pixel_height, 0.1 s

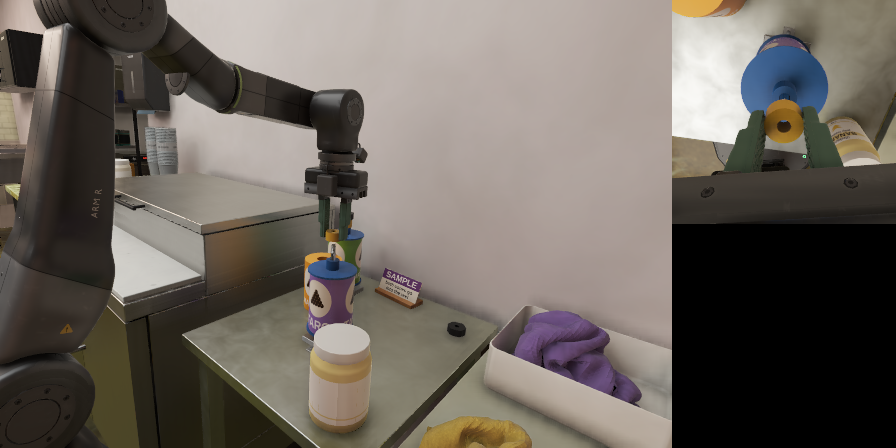R 4 200 691, 0 100 0, 89 0 -46, 30. Base. Camera 438, 1 26 97, 100 -4 0

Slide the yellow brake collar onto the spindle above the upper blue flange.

R333233233500500500492 B500500500
